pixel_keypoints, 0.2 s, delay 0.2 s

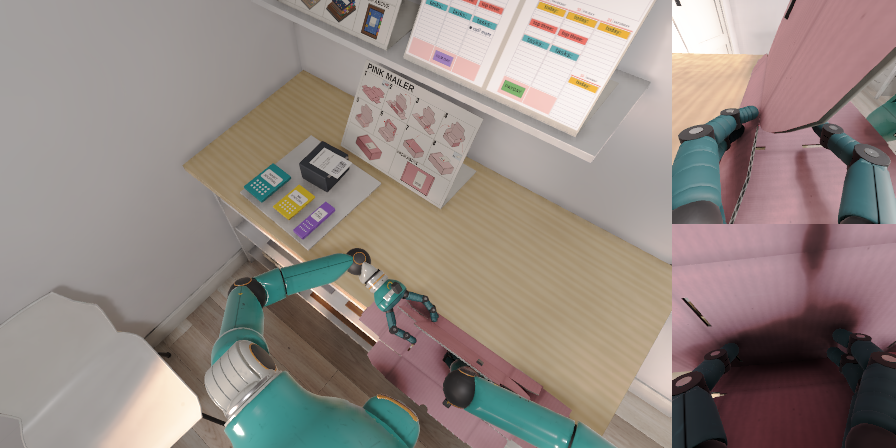R 340 357 1130, 39 13 91, -74 -55 39, 101, tips 0 -60 145, 12 60 145, -12 57 147. L 218 264 1174, 69 70 -17, -71 63 -31, 67, tips 0 40 146, 12 -36 146, -12 -52 146. Base. Camera 1190, -9 -54 -84

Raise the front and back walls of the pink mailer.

R630729512657741510618695510t500501501i500499502m500500500 L550604504574670505592642502t500501500i500497500m500537497 B500500500
